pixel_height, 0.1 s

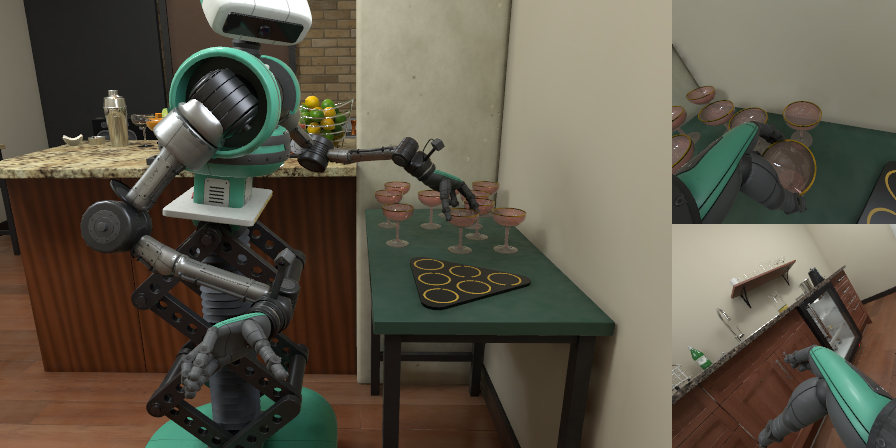R -137 388 599, 29 20 -94, -93 -17 -32, 96, tips 15 -12 123, 21 106 124, 4 106 125, -13 107 122, -28 104 102. L 329 361 1305, 28 86 -42, -83 0 -56, 82, tips 15 2 125, 24 -96 126, 6 -96 125, -10 -40 61, -21 -39 56. Base. Camera 465, 0 28 96, 100 1 0

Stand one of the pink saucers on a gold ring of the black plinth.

L460212106500500500485t500486501i499511501m500506500r500500498l500500499 B500500500
